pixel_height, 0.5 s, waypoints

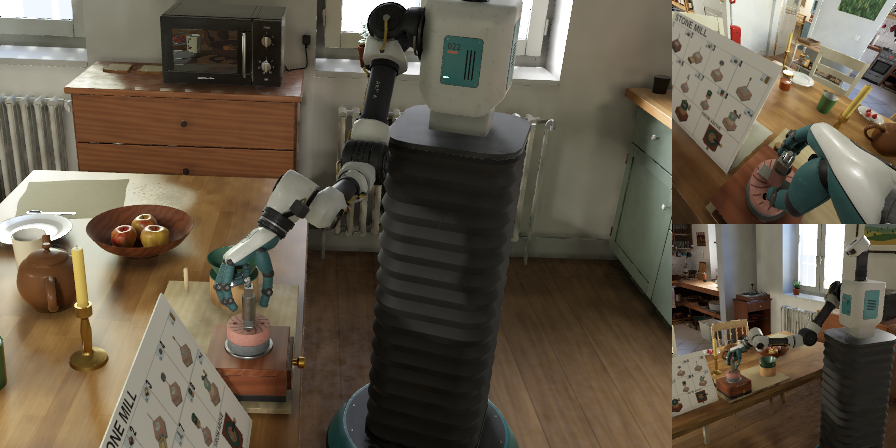R -131 717 1218, 9 93 -35, -95 -2 -31, 42, tips 15 18 124, 23 75 125, 6 75 125, -10 41 64, -22 40 57. Base. Camera 902, 2 41 91, 100 -4 0

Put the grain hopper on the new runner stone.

R245281218500500500501t500500500i500500500m500500500r500500502l500500502 B499499500
